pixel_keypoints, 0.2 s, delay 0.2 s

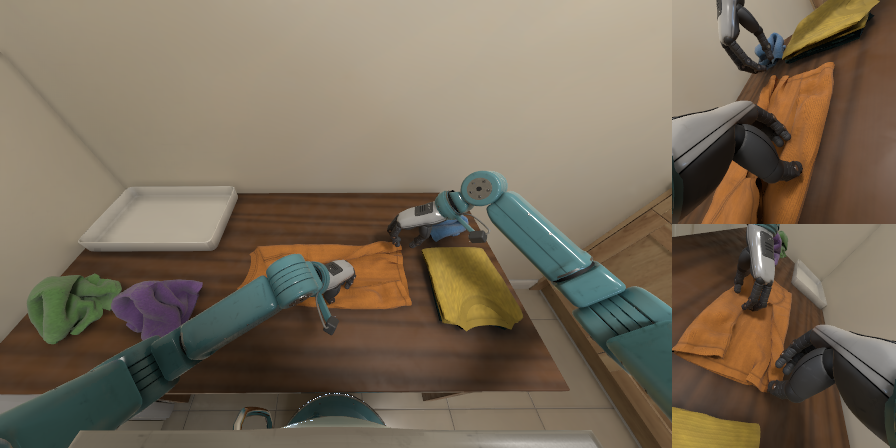R 182 49 590, 0 66 75, -97 -20 17, 21, tips 15 29 124, 21 65 125, 4 65 125. L 7 168 558, 0 66 75, -64 58 -50, 36, tips 15 -21 124, 21 -73 125, 4 -73 125. Base. Head 0 49. Camera 1352, 0 -66 -75

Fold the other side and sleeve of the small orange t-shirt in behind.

R580478500574529501562525499t500500500i500501500m500500500 L503565512494614507510587513t500501500i500500500m500500500 B500500500 E501500
